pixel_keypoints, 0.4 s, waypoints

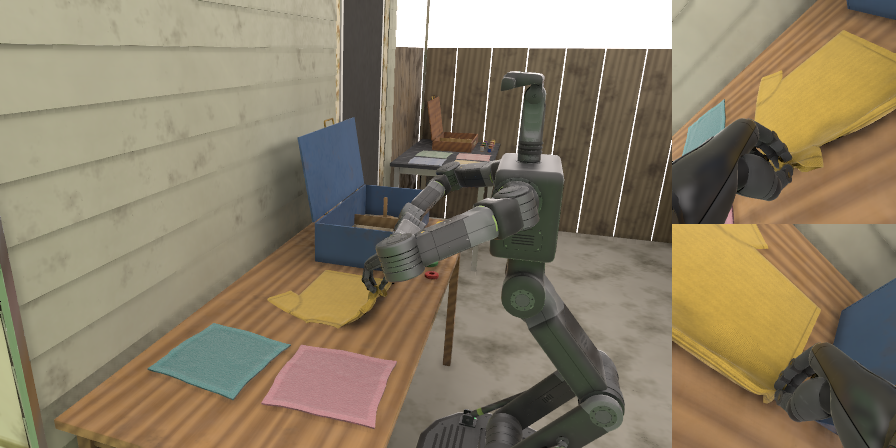R 194 171 1860, 20 95 24, -92 9 38, 0, tips 15 45 122, 21 57 125, 4 53 124, -12 51 122, -27 53 109. L 136 192 1603, 10 96 28, 93 1 -35, 2, tips 16 -46 121, 21 -62 124, 4 -63 124, -12 -61 121, -27 -63 109. Base. Camera 1572, 1 -95 -31

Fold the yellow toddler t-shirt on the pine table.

R542521503553567500545568502t501507498i499492497m500500499r500501500l500501500 L530534505537588506533589504t500498499i500503499m500500500r500499500l500500500 B500500500
